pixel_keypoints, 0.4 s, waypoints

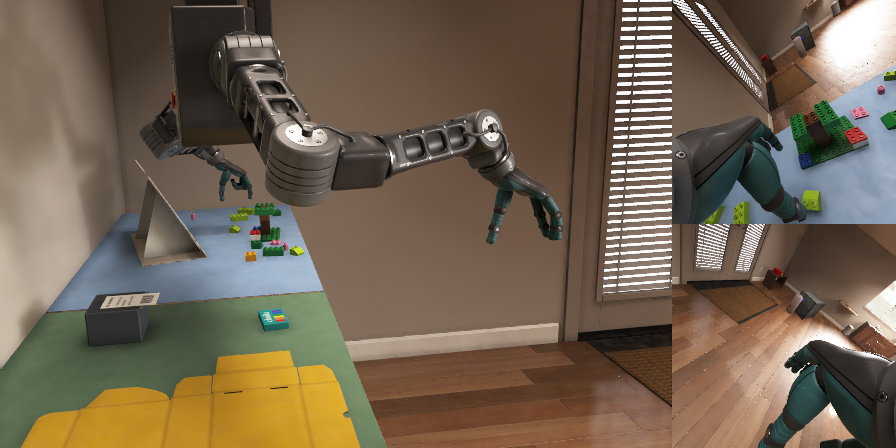R 343 20 1209, 3 97 23, 97 -9 24, 96, tips 15 -12 123, 21 106 124, 4 106 125, -13 107 122. L -345 -95 2250, 2 97 24, -96 9 -26, 55, tips 15 1 124, 15 -95 125, 6 -43 74, -10 -40 66. Base. Camera 1334, -3 -97 -23

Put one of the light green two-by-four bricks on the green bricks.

R683420503653520503708511503 L398405501387458501412455502i500500500m500500500r500500499 B509588499
